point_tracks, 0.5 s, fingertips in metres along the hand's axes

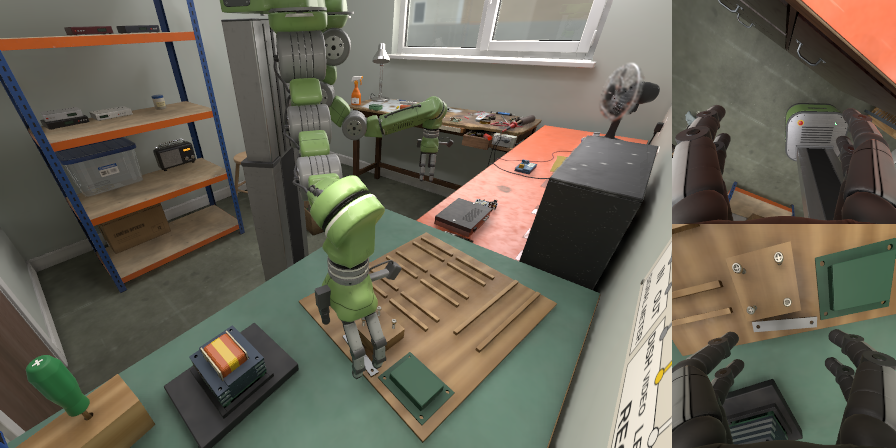R 23 197 541, 3 84 54, 44 47 -76, 101, tips 19 -59 146, 18 58 147, -18 58 147, -18 -58 147. L 380 -223 1325, 3 84 54, -21 53 -82, 126, tips 18 74 147, 18 -74 147, -18 -74 147, -18 74 147. Base. Camera 1378, -3 -84 -54
0: (347.7, 285.8, 0.476)
1: (333.3, 312.8, 0.587)
2: (366.7, 365.6, 0.494)
3 thumb: (0.019, -0.059, 0.146)
4 index: (0.018, 0.058, 0.147)
5 middle: (-0.018, 0.058, 0.147)
6 ring: (-0.018, -0.058, 0.147)
10: (428.6, 142.3, 1.261)
11: (425.4, 177.3, 1.265)
12: (424.4, 163.7, 1.385)
13 thumb: (0.018, 0.074, 0.147)
14 index: (0.018, -0.074, 0.147)
15 middle: (-0.018, -0.074, 0.147)
16 ring: (-0.018, 0.074, 0.147)
base: (0.000, 0.000, 0.000)

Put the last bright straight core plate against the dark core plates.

0: (347.9, 292.5, 0.481)
1: (333.6, 317.9, 0.592)
2: (366.7, 371.0, 0.500)
3 thumb: (0.019, -0.058, 0.147)
5 middle: (-0.018, 0.059, 0.147)
6 ring: (-0.018, -0.059, 0.147)
10: (428.6, 142.3, 1.261)
11: (425.3, 177.3, 1.265)
12: (424.4, 163.7, 1.385)
